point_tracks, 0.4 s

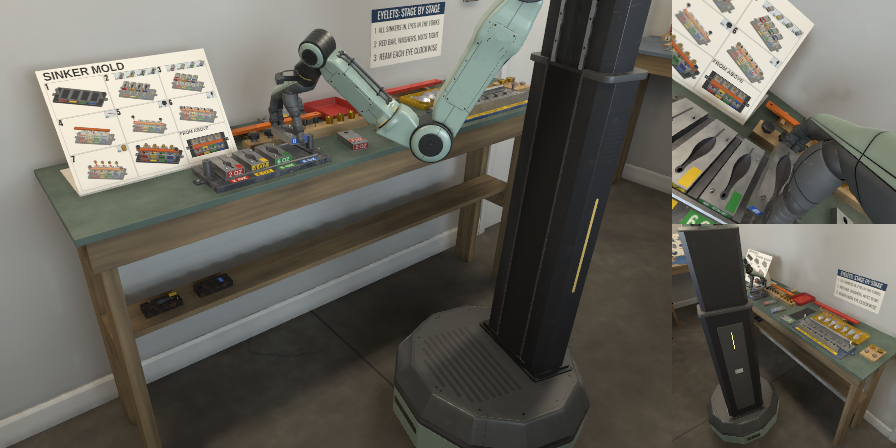R -128 -253 1428, 0 86 50, -55 -42 72, 103, tips 19 -7 149, 31 115 150, 9 115 150, -13 52 67. Base. Camera 1420, -1 -87 -49
0: (285.3, 83.9, 1.368)
1: (299.0, 135.4, 1.384)
2: (276.5, 122.0, 1.472)
3: (0.019, -0.007, 0.149)
4: (0.031, 0.115, 0.150)
5: (0.009, 0.115, 0.150)
6: (-0.013, 0.052, 0.067)
base: (0.000, 0.000, 0.000)

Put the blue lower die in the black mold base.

0: (290.3, 87.5, 1.370)
1: (303.5, 137.8, 1.392)
2: (282.1, 126.4, 1.468)
3: (0.020, 0.027, 0.152)
4: (0.029, 0.096, 0.151)
5: (0.008, 0.097, 0.150)
